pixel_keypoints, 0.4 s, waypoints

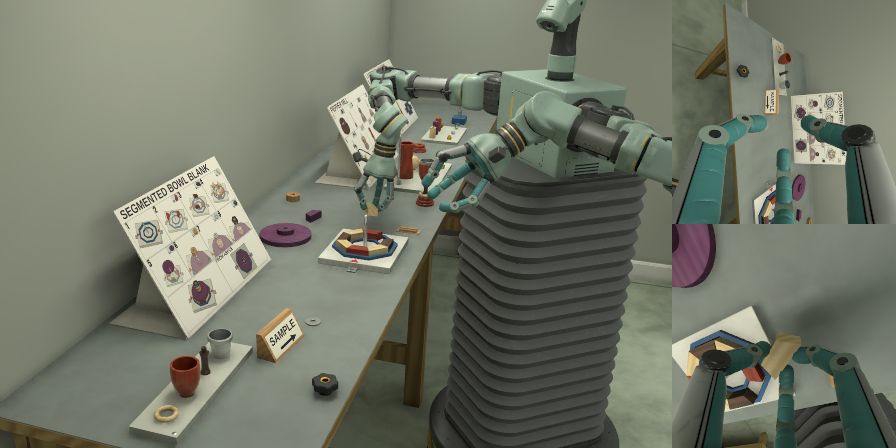R 104 -51 2006, -18 93 34, 94 5 34, 24, tips 0 -26 147, 14 11 144, -12 11 144. L 187 -58 1335, -81 58 6, -52 -67 -53, 45, tips 0 30 146, 26 -16 147, -26 -16 147. Base. Camera 778, 1 -93 -37

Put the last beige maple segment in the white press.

R560427459547492458555492458t500510497i497495498m503494498 L652395500590433498608472501t500500500i500500500m500500500 B500500500
